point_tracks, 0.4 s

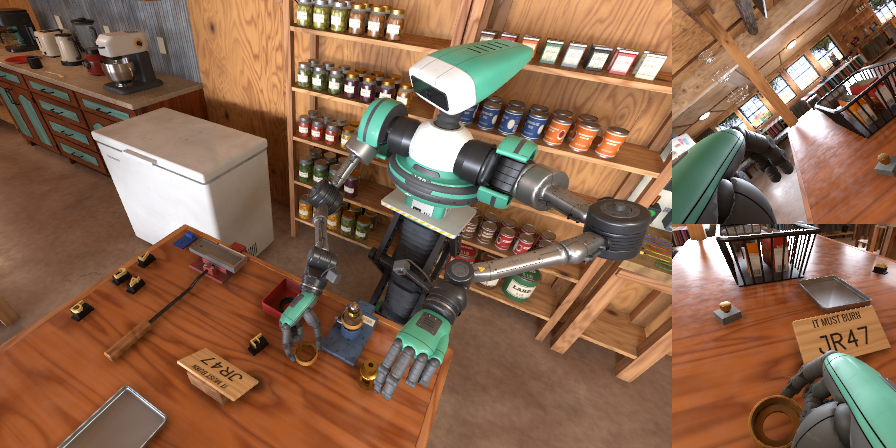R -74 302 792, 24 97 7, -88 25 -39, 33, tips 16 13 124, 15 78 126, 7 44 66, -10 40 59, -21 40 53. L 92 267 561, -39 91 13, 46 7 89, 46, tips 15 -16 124, 24 -77 125, 6 -77 125, -10 -40 66, -22 -39 59. Base. Camera 794, 6 -78 -62
0: (291.4, 302.0, 0.784)
1: (313.9, 345.5, 0.803)
2: (293.6, 354.3, 0.782)
3: (0.016, 0.013, 0.124)
4: (0.015, 0.078, 0.126)
5: (0.007, 0.044, 0.066)
6: (-0.010, 0.040, 0.059)
7: (-0.021, 0.040, 0.053)
10: (419.4, 318.8, 0.545)
11: (395.2, 374.4, 0.590)
12: (383.0, 388.3, 0.531)
13: (0.015, -0.016, 0.124)
14: (0.024, -0.077, 0.125)
15: (0.006, -0.077, 0.125)
16: (-0.010, -0.040, 0.066)
17: (-0.022, -0.039, 0.059)
base: (0.000, 0.000, 0.000)

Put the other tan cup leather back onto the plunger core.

0: (310.3, 260.3, 0.786)
1: (329.3, 305.9, 0.802)
2: (315.1, 311.3, 0.787)
3: (0.016, 0.022, 0.123)
4: (0.016, 0.069, 0.125)
5: (0.007, 0.045, 0.063)
6: (-0.011, 0.042, 0.056)
7: (-0.021, 0.041, 0.051)
10: (419.5, 318.5, 0.545)
11: (395.2, 374.2, 0.590)
12: (383.1, 387.9, 0.532)
16: (-0.010, -0.040, 0.065)
